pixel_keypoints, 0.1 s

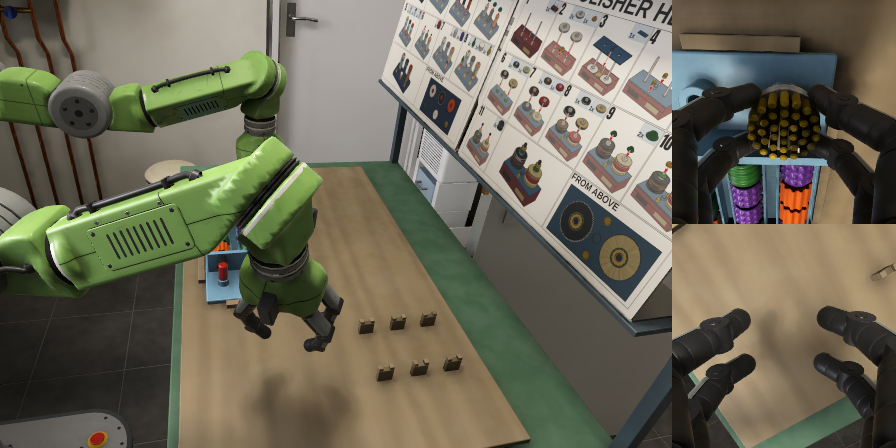R -56 127 607, 1 61 79, 96 22 -18, 44, tips 18 -30 146, 18 30 147, -18 30 146, -18 -30 147. L -161 -56 1004, -9 83 55, 97 -6 25, 29, tips 19 22 145, 18 -23 146, -18 -23 146, -18 23 146. Base. Camera 582, 9 -83 -54

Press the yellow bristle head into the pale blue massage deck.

R446573500431637501481658500t500500500i500500500m500500500r500501500 L423385505432462503415464506t499474488i500538480m500536481r500462480 B500500500
